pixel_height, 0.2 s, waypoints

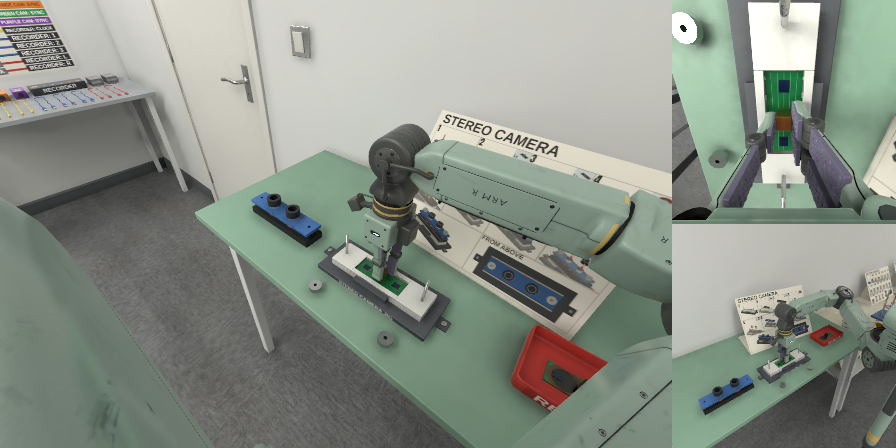R 92 425 369, 0 100 0, 67 0 75, 16. Base. Camera 477, 0 64 76, 100 0 0

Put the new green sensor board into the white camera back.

R381267051500500500496 B500500500
